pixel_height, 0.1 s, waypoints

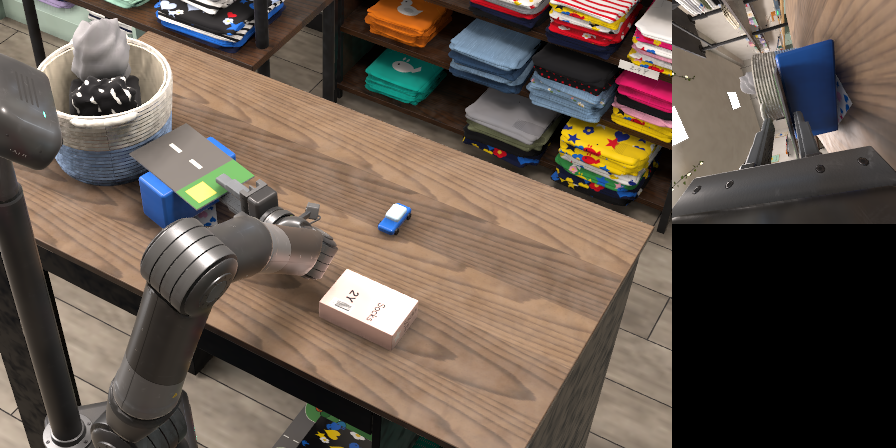R -182 1329 1444, -68 4 73, 4 100 -2, 30. Camera 1430, 1 70 72, 100 -1 0

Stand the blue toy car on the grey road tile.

R246200102500499500506
